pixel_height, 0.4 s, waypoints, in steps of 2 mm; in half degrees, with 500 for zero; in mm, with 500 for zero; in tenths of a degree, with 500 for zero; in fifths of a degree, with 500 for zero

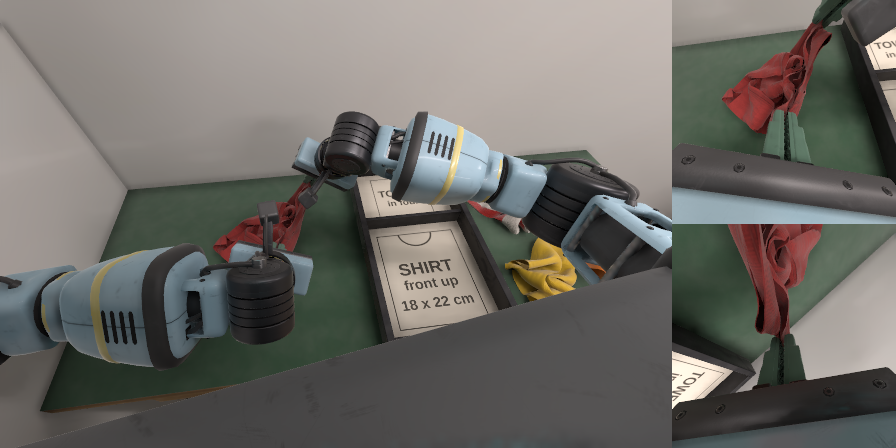R -53 453 472, -37 80 48, -88 -47 10, 4. L -103 449 292, -11 67 74, 96 26 -9, 3. Base. Head -15 52. Camera 1398, 0 79 61, 100 0 0

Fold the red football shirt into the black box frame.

R310178473500500500497 L276249474500501500502
